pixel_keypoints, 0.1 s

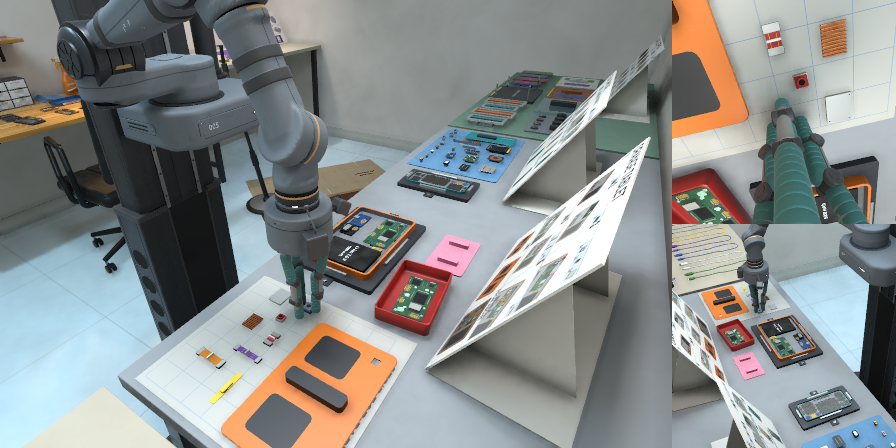R -52 138 679, 2 85 52, -100 -2 6, 19. Base. Camera 488, -2 -85 -52

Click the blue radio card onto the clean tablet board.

R464530497474616498463616496
